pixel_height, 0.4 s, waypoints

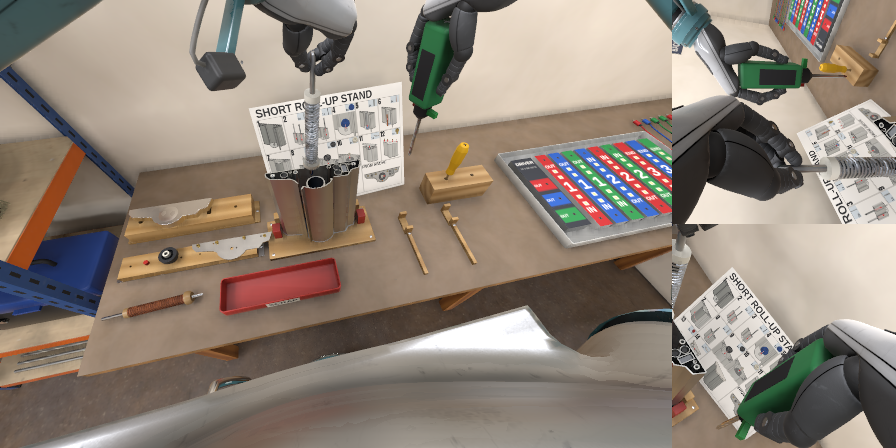R 145 196 398, 0 100 0, -52 0 85, 36, tips 15 20 124, 23 71 125, 7 71 125. L -33 155 353, -22 79 58, -93 1 -37, 0, tips 15 -41 124, 24 -57 125, 6 -53 125. Base. Camera 623, 0 84 55, 100 0 0

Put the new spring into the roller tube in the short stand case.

R429076428500500500485t501531490i498483495m499484494 L314094427t501493498i499506498m500501500 B500500500
